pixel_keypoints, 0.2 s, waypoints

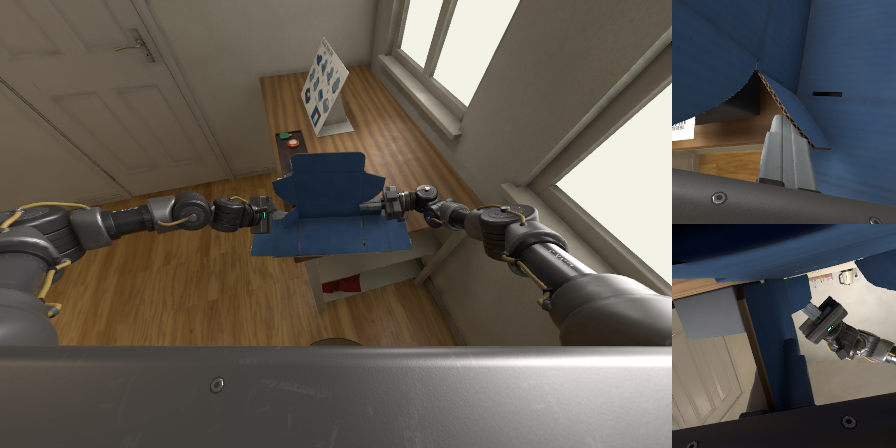R 92 -63 769, -99 9 9, 3 83 -55, 3. L -176 -30 755, 51 -3 86, 1 100 3, 0. Base. Head 0 56. Camera 1467, 0 -56 -83

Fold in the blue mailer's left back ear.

R561466501525469498526473506 L432486473454495488455486490 B500500500
